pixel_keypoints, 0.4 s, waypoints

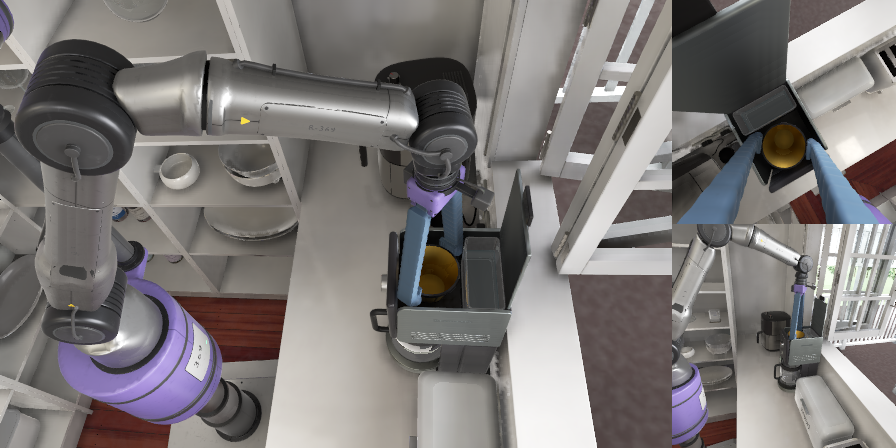R 189 89 983, 14 53 84, -66 68 -32, 113. Camera 1325, -13 -53 -84

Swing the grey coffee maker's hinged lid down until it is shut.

R598492438615508445576578445
